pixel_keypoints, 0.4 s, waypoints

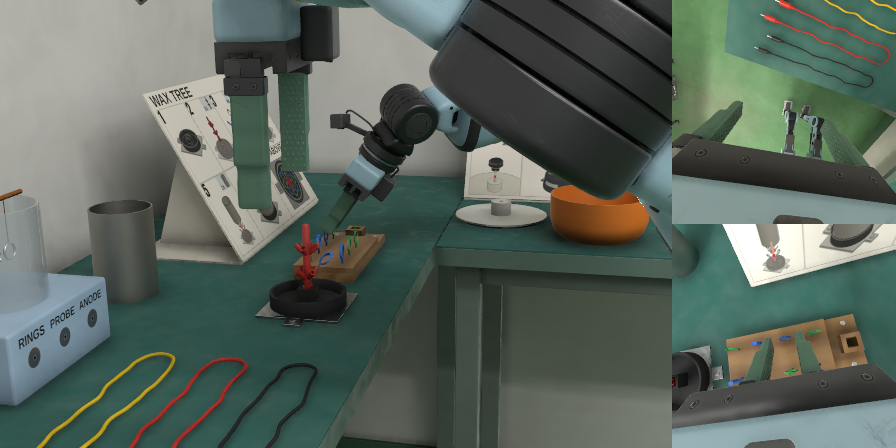R -5 -4 1388, -54 76 36, 26 -25 93, 31. L -42 -37 628, 3 97 26, 17 -26 95, 110. Base. Camera 416, -2 -97 -26

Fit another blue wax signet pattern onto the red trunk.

R531420505485516505493503505
